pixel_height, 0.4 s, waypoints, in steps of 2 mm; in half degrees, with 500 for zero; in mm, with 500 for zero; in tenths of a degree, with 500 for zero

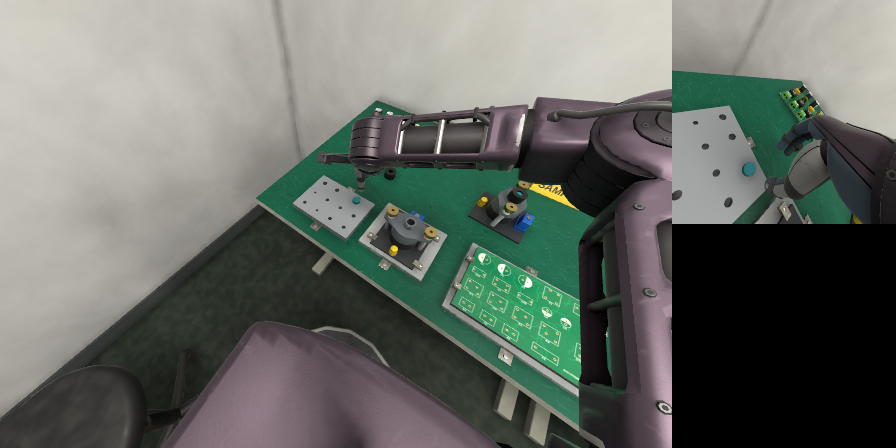R 63 393 376, 1 100 -1, 22 1 98, 37, tips 12 15 104, 20 64 105, 5 64 105, -8 33 55, -17 33 50. Base. Camera 1251, 0 84 54, 100 0 0

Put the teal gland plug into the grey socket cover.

R356198389501490500501t500499500i500500500m500500500r500500500l500500499 B500500500
